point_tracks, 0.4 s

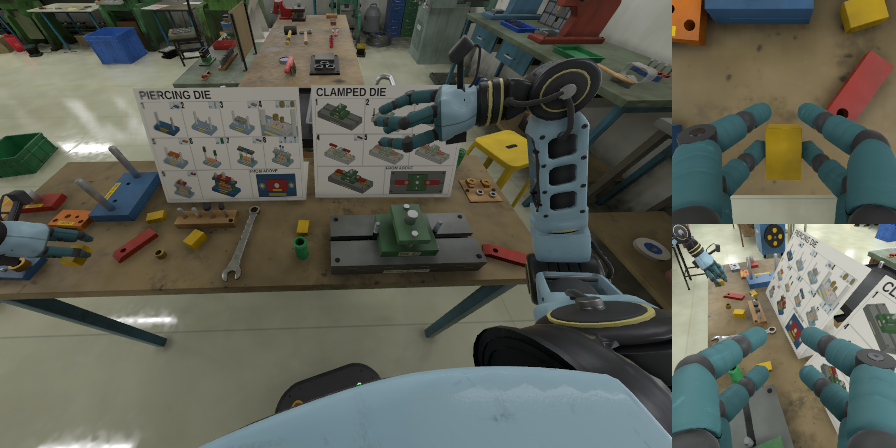R 90 -174 395, -89 1 46, 30 -76 58, 26, tips 19 -21 131, 19 21 131, -19 21 131, -19 -21 131. L -603 52 518, -2 24 97, 100 -1 2, 20, tips 19 18 131, 19 -18 131, -19 -21 132, -19 21 132. Base. Camera 503, 0 -61 -79
0: (464.6, 107.6, 0.340)
1: (383.9, 130.8, 0.382)
2: (388.1, 117.9, 0.408)
3: (0.019, -0.021, 0.131)
4: (0.019, 0.021, 0.131)
5: (-0.019, 0.021, 0.131)
6: (-0.019, -0.021, 0.131)
10: (-0.2, 236.3, 0.402)
11: (83.2, 245.5, 0.518)
12: (65.6, 245.8, 0.518)
13: (0.019, 0.018, 0.131)
14: (0.019, -0.018, 0.131)
15: (-0.019, -0.021, 0.132)
16: (-0.019, 0.021, 0.132)
base: (0.000, 0.000, 0.000)

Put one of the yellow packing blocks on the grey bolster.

0: (465.2, 107.5, 0.340)
1: (384.3, 130.9, 0.381)
2: (388.6, 117.9, 0.408)
10: (54.5, 220.7, 0.382)
11: (128.6, 234.0, 0.499)
12: (110.3, 234.2, 0.498)
15: (-0.019, -0.010, 0.128)
16: (-0.019, 0.011, 0.129)
